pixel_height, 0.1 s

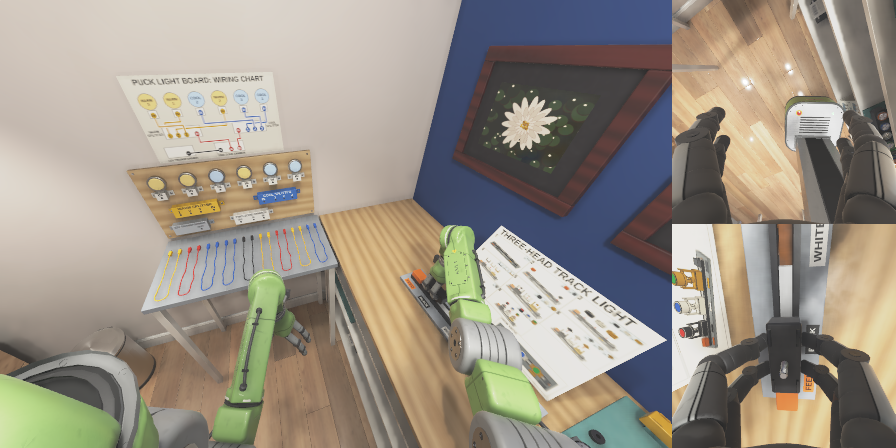R 369 688 488, 8 100 2, -93 8 -35, 29, tips 18 -21 145, 18 24 146, -18 24 146, -18 -21 146. L -161 689 314, 0 100 0, 98 0 -22, 126, tips 18 74 147, 18 -74 147, -18 -74 147, -18 74 147. Base. Camera 767, 0 62 79, 100 0 0

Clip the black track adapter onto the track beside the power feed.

R437291069500500500485t500532484i500452470m500455475r500543475 B500500500
